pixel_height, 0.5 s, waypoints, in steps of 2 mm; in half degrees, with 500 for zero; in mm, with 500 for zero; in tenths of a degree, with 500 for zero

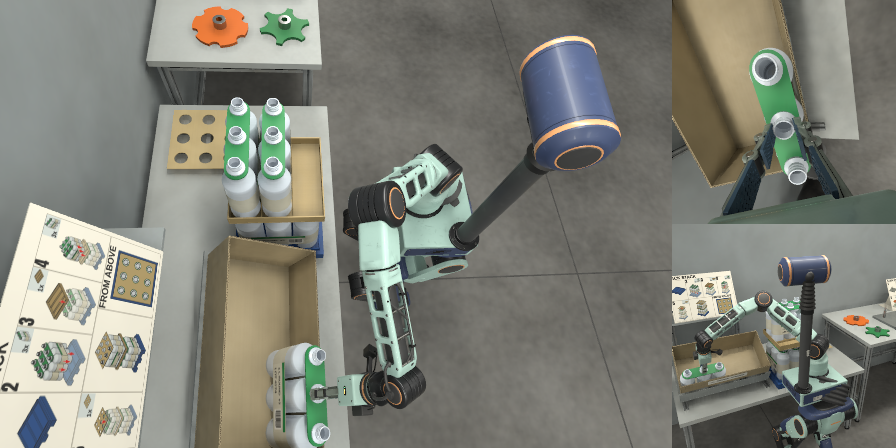R 65 1068 21, -50 87 -4, 86 50 6, 31. Base. Camera 1941, 8 91 41, 100 -9 0

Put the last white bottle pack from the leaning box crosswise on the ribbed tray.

R367380518500500498469 B500500500
